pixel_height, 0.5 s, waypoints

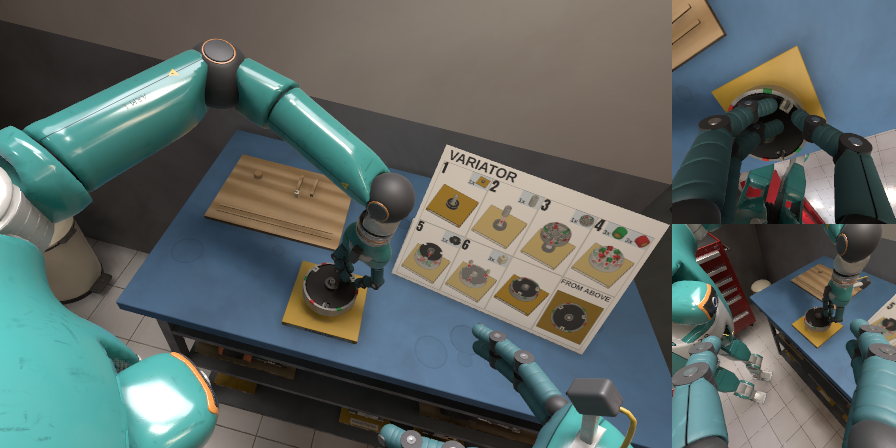R 158 357 119, -59 50 64, 76 5 65, 126, tips 0 -75 146, 12 74 147, -12 74 147. L 116 595 396, -5 100 8, 75 9 -66, 10, tips 0 16 145, 12 -15 147, -12 -7 144. Base. Camera 687, 10 75 66, 99 -14 0

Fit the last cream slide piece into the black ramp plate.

R446384331500500500500 L354269110500500500502t500499501i500500500m500493502 B500500500
